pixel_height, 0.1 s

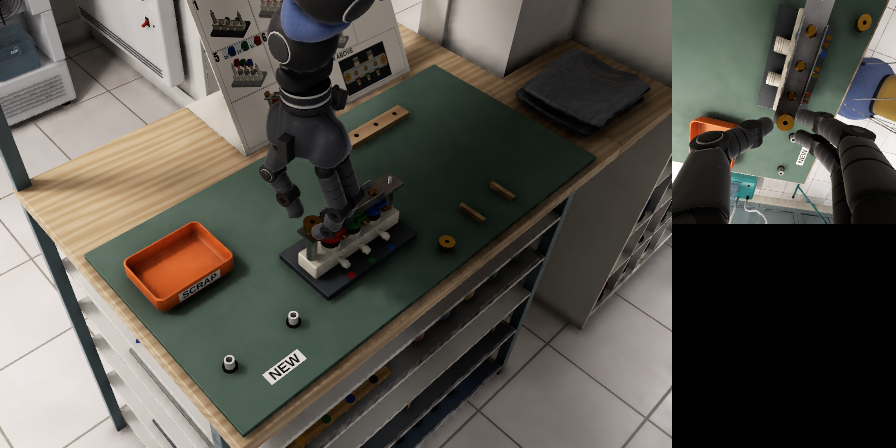R -11 648 643, 4 100 -3, 82 -5 -56, 28, tips 0 -25 176, 15 25 178, -15 25 178. Base. Camera 785, 3 72 69, 100 -4 0

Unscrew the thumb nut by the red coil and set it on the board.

R310211137500552500501t500500500i500500500m500500500 B500500500
